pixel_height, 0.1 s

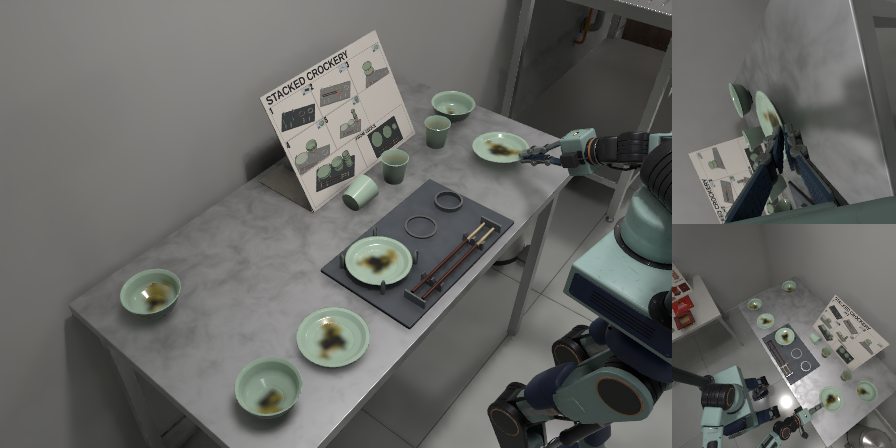R 469 991 1294, -58 53 62, 37 85 -38, 4. Base. Camera 1041, -1 69 73, 100 2 0

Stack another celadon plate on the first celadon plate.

R521147086500487499496
